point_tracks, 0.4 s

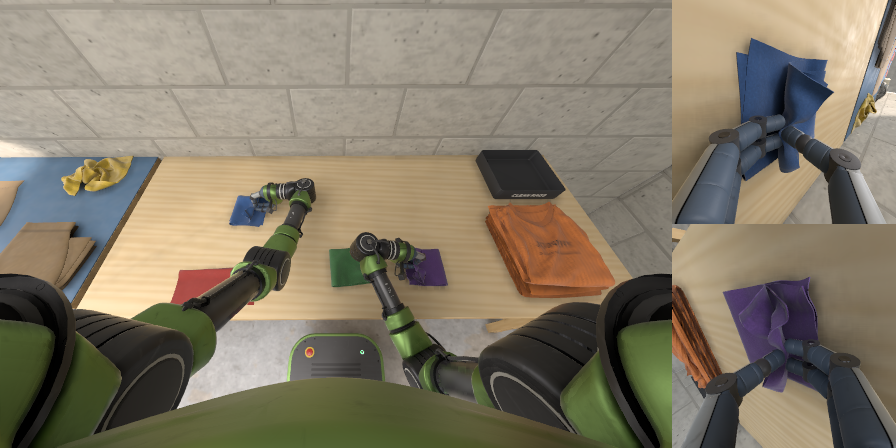R 274 136 787, 60 38 70, -80 28 53, 0, tips 0 -7 143, 12 9 145, -12 8 145. L -321 -75 915, -72 33 61, -69 -42 -59, 0, tips 0 6 142, 12 -7 144, -12 -7 145. Base. Head 0 58. Camera 771, 0 -53 -85
0: (399.5, 251.6, 0.703)
1: (415.8, 261.0, 0.782)
2: (410.2, 262.1, 0.793)
3: (0.000, -0.007, 0.143)
4: (0.012, 0.009, 0.145)
5: (-0.012, 0.008, 0.145)
10: (272.6, 192.5, 0.841)
11: (254.1, 203.4, 0.909)
12: (258.5, 205.7, 0.920)
13: (0.000, 0.006, 0.142)
14: (0.012, -0.007, 0.144)
15: (-0.012, -0.007, 0.145)
base: (0.000, 0.000, 0.000)
head: (0.000, 1.011)

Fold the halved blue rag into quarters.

0: (402.7, 251.0, 0.694)
1: (414.7, 261.2, 0.782)
2: (406.6, 262.3, 0.794)
3: (0.000, -0.016, 0.146)
4: (0.012, 0.014, 0.147)
5: (-0.012, 0.014, 0.147)
10: (268.9, 190.3, 0.831)
11: (253.8, 203.4, 0.908)
12: (262.7, 206.9, 0.925)
13: (0.000, 0.019, 0.146)
14: (0.012, -0.017, 0.147)
15: (-0.012, -0.017, 0.148)
